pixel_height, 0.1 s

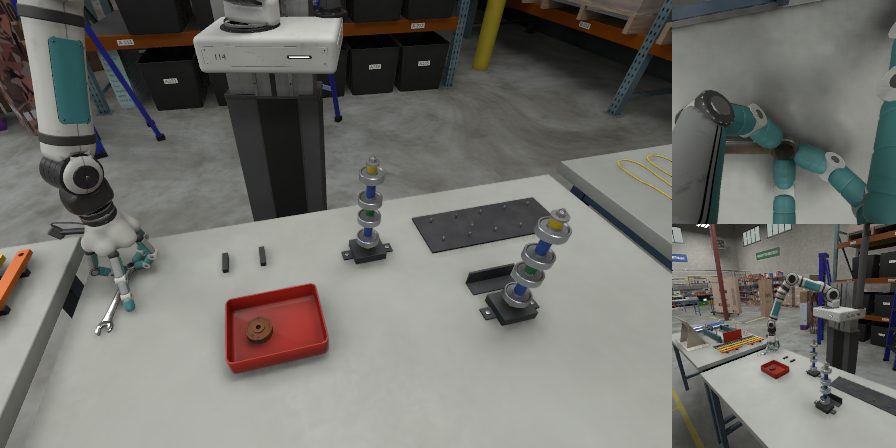R -451 576 501, 0 100 0, 76 0 65, 15, tips 0 -16 131, 108 -35 134, 9 13 132, -8 12 132, -108 -35 134. Base. Camera 575, -1 67 74, 100 1 0

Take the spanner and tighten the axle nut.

R132268000500500500485t500513490i493502505m492487490r507489490l507503506
